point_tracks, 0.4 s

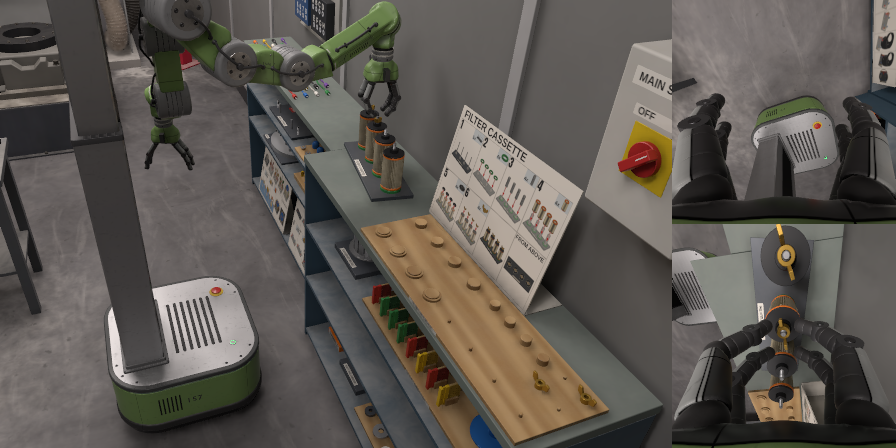R 121 -326 1691, -3 82 56, 96 -13 23, 23, tips 18 -20 147, 18 19 146, -18 20 146, -18 -19 147. L -579 -210 2063, -3 82 57, 100 2 1, 126, tips 18 74 147, 18 -74 147, -18 -74 147, -18 74 147. Base. Camera 1622, 3 -82 -57
0: (380.4, 67.9, 1.623)
1: (370.3, 109.4, 1.686)
2: (384.7, 108.1, 1.696)
3: (0.018, -0.020, 0.147)
4: (0.018, 0.019, 0.146)
5: (-0.018, 0.020, 0.146)
6: (-0.018, -0.019, 0.147)
10: (164.1, 131.4, 1.995)
11: (189.8, 163.4, 2.064)
12: (147.7, 162.3, 2.062)
13: (0.018, 0.074, 0.147)
14: (0.018, -0.074, 0.147)
15: (-0.018, -0.074, 0.147)
16: (-0.018, 0.074, 0.147)
base: (0.000, 0.000, 0.000)

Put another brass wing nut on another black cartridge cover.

0: (384.8, 64.1, 1.557)
1: (372.6, 107.6, 1.619)
2: (389.8, 106.1, 1.631)
3: (0.018, -0.023, 0.147)
4: (0.018, 0.023, 0.146)
5: (-0.018, 0.023, 0.146)
6: (-0.018, -0.023, 0.147)
10: (164.1, 131.4, 1.995)
11: (189.8, 163.4, 2.063)
12: (147.7, 162.3, 2.062)
